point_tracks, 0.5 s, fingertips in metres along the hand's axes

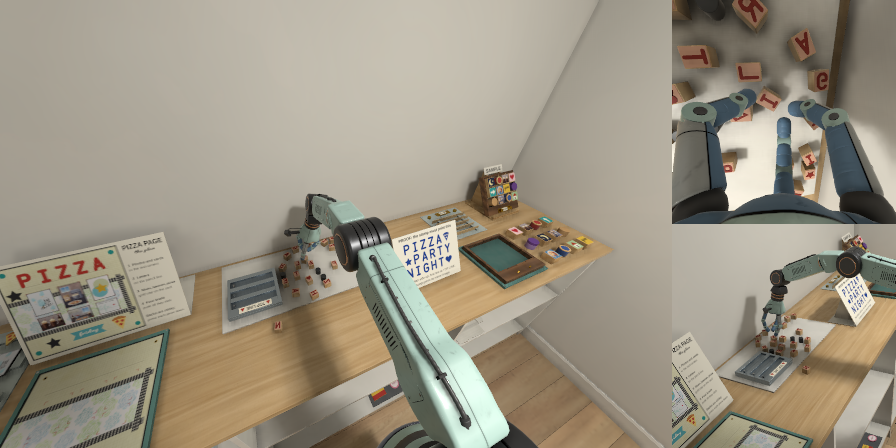R -130 108 953, -26 71 66, 14 -65 75, 32, tips 0 -43 147, 12 7 146, -12 7 146. Base. Camera 736, 0 -79 -62
0: (309.5, 229.0, 0.874)
1: (302.8, 253.0, 0.934)
2: (305.8, 244.1, 0.973)
3 thumb: (0.000, -0.043, 0.147)
4 index: (0.012, 0.007, 0.146)
5 middle: (-0.012, 0.007, 0.146)
base: (0.000, 0.000, 0.000)

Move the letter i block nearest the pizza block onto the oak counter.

0: (310.1, 232.8, 0.892)
1: (303.4, 256.9, 0.947)
2: (306.2, 248.4, 0.987)
3 thumb: (0.000, -0.044, 0.146)
